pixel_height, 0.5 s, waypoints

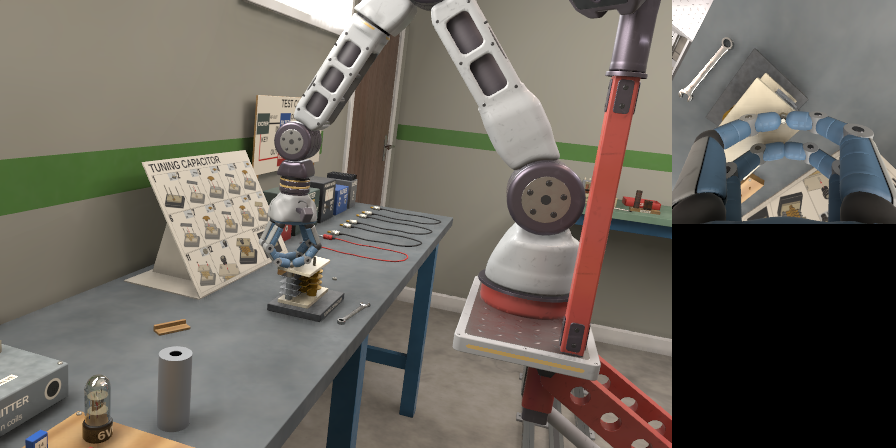R -64 350 1128, 0 100 0, -91 0 -42, 5, tips 18 -10 130, 18 10 131, -18 6 130, -18 -6 130. Base. Camera 442, 2 22 97, 100 -9 0

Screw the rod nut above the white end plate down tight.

R291265091500552500495t500508496i500487493m500490494r500510494 B500500500
